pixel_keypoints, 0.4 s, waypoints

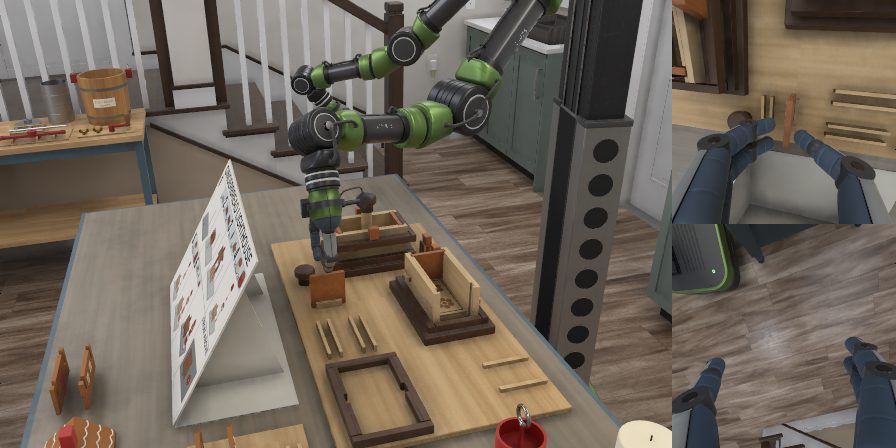R -20 -256 2144, 4 90 44, -100 4 0, 126, tips 0 -75 146, 12 74 147, -12 74 147. L -19 64 1200, 1 82 57, 23 55 -80, 20, tips 0 19 145, 12 -18 147, -12 -18 147. Base. Camera 699, -4 -90 -44

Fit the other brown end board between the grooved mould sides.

R491330500 L489492512492582510487560513t500500500i500500500m500500500 B500500500
